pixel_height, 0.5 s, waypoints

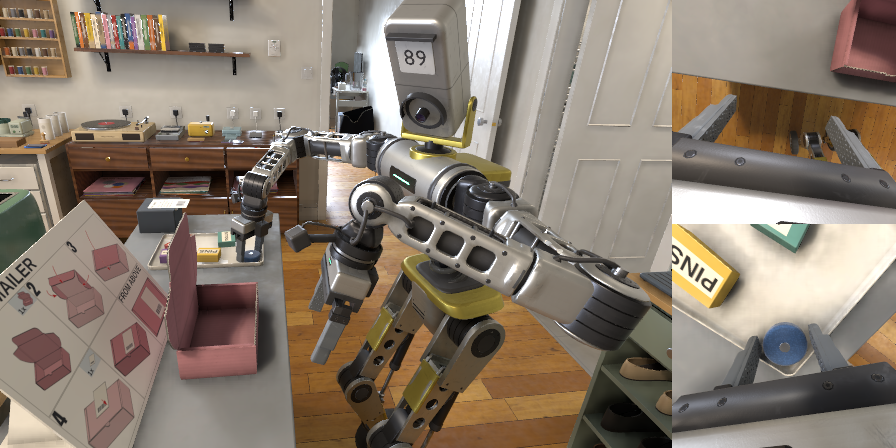R -218 552 1045, -14 98 10, 55 0 83, 59. L -10 386 509, -34 94 -3, -8 0 100, 110. Base. Camera 574, 2 40 92, 100 -4 0

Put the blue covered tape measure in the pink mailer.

R248252022500500500485 L318326188500499500500 B500500500
